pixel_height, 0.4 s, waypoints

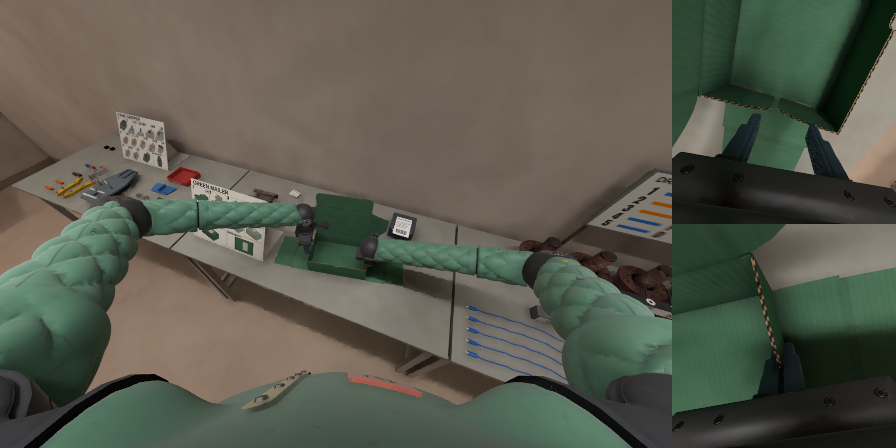R 146 910 538, 6 94 33, 98 0 -17, 3. L -122 838 568, 1 100 1, -13 1 -99, 56. Base. Head 0 50. Camera 937, 0 77 64, 100 0 0

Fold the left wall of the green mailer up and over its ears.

R366259025500499501497 L298248123517454477460 B500500499 E500500
